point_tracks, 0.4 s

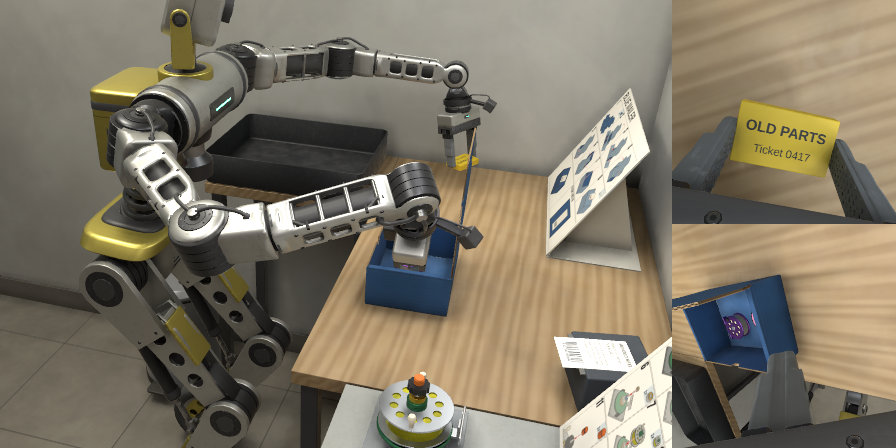R 128 52 1130, 12 46 88, -22 88 -43, 0. L 316 -165 1792, 13 94 32, -73 31 -61, 72. Base. Camera 775, 3 -88 -47
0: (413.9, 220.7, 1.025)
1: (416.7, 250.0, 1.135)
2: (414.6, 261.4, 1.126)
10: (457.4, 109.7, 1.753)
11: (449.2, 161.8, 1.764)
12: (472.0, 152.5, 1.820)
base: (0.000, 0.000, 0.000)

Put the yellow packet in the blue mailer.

0: (414.0, 220.7, 1.025)
1: (416.7, 250.1, 1.135)
2: (414.6, 261.4, 1.126)
10: (448.6, 110.7, 1.668)
11: (445.8, 164.4, 1.685)
12: (460.5, 155.5, 1.735)
